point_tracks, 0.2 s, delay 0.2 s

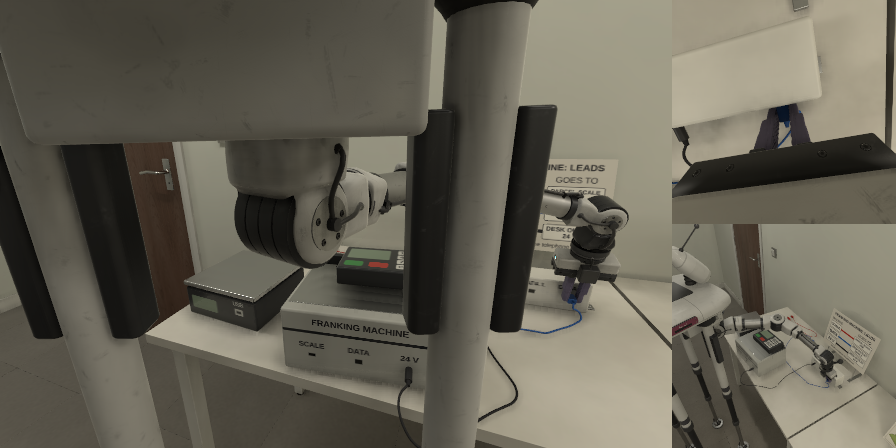R 568 173 758, 10 86 50, 93 9 -34, 16. Base. Camera 455, -2 -96 -30
0: (585.9, 254.6, 0.697)
1: (562.4, 293.7, 0.764)
2: (580.1, 296.2, 0.751)
base: (0.000, 0.000, 0.000)

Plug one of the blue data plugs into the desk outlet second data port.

0: (584.8, 254.6, 0.701)
1: (565.3, 292.8, 0.768)
2: (575.1, 294.2, 0.761)
